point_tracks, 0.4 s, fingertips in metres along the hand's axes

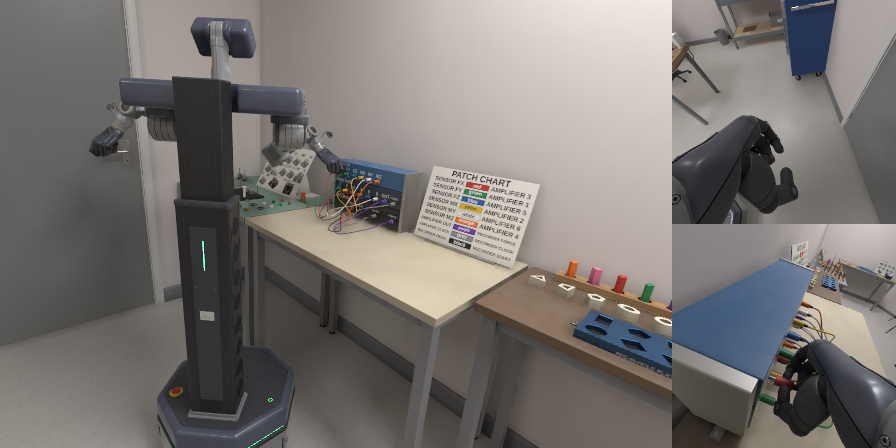R 5 -242 1755, 24 84 49, 67 23 -71, 0, tips 17 37 105, 18 59 107, 6 45 63, -10 43 55, -22 42 50. L -995 -293 1534, -31 73 61, 54 -39 75, 11, tips 17 -28 107, 17 -66 107, 6 -43 74, -10 -41 66, -22 -39 59. Base. Camera 496, 6 -95 -30
0: (330.2, 151.0, 1.696)
1: (334.7, 173.5, 1.762)
2: (337.4, 174.1, 1.748)
3 thumb: (0.017, 0.037, 0.105)
4 index: (0.018, 0.059, 0.107)
5 middle: (0.006, 0.045, 0.063)
6 ring: (-0.010, 0.043, 0.055)
7 little: (-0.022, 0.042, 0.050)
10: (101.7, 130.2, 1.461)
11: (107.8, 154.0, 1.545)
12: (100.3, 155.8, 1.522)
13 thumb: (0.017, -0.028, 0.107)
14 index: (0.017, -0.066, 0.107)
15 middle: (0.006, -0.043, 0.074)
16 ring: (-0.010, -0.041, 0.066)
17 little: (-0.022, -0.039, 0.059)
base: (0.000, 0.000, 0.000)

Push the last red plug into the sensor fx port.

0: (333.1, 151.1, 1.707)
1: (337.5, 173.4, 1.774)
2: (340.2, 174.0, 1.760)
3 thumb: (0.021, 0.056, 0.093)
4 index: (0.022, 0.039, 0.095)
5 middle: (0.006, 0.044, 0.062)
6 ring: (-0.010, 0.043, 0.056)
7 little: (-0.021, 0.042, 0.050)
10: (102.3, 130.1, 1.462)
11: (108.2, 153.9, 1.547)
12: (100.8, 155.7, 1.523)
15 middle: (0.006, -0.044, 0.075)
16 ring: (-0.010, -0.041, 0.065)
